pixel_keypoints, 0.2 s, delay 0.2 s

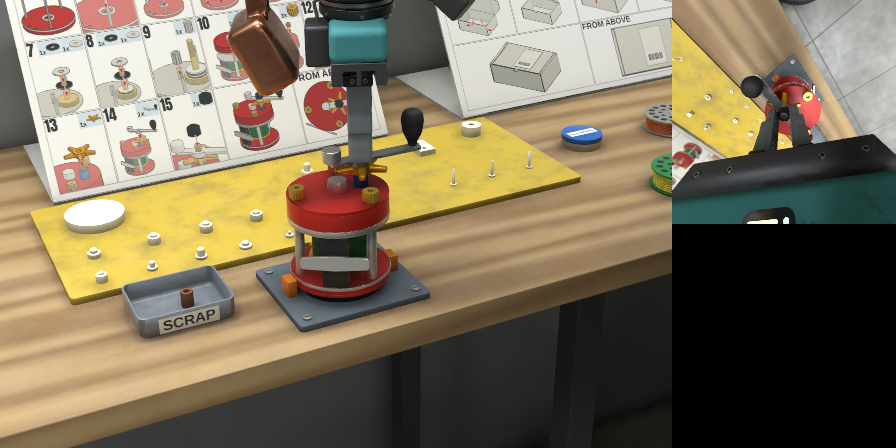R 22 -73 962, 3 89 45, 0 45 -89, 17. Base. Camera 515, -3 -89 -45

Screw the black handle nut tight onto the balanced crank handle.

R519184500525369496519388504 B500500500
